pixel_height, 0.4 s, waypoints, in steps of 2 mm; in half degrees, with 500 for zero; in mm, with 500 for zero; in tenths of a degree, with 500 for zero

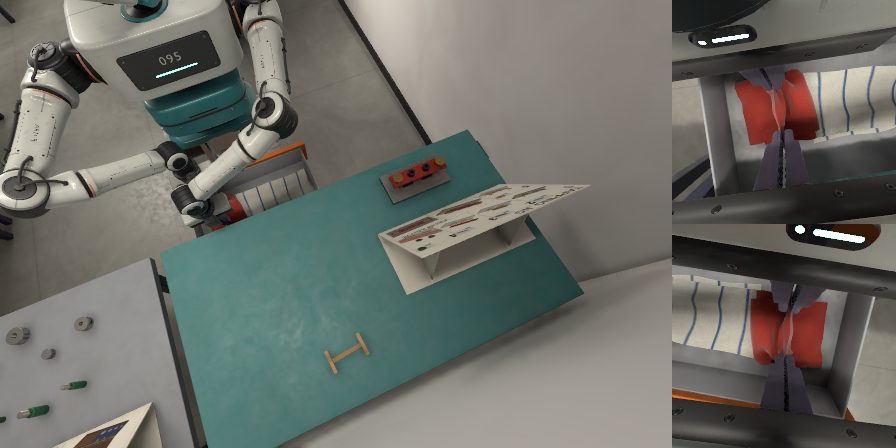R -426 967 459, 7 100 0, -91 6 -41, 2. L -386 967 380, -1 98 17, 91 -7 41, 5. Base. Camera 1758, -2 94 35, 100 2 0

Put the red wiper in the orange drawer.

R211203382494500512501 L221224383494500512499 B500500500
